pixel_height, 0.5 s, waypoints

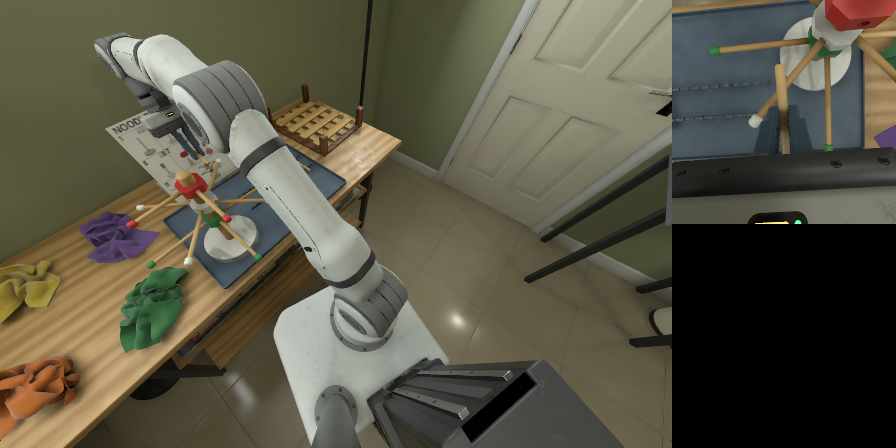R -384 411 503, 26 94 -21, -65 1 -76, 9. Base. Camera 673, 0 84 55, 100 0 0

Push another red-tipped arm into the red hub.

R171166274499500500497 B500500500
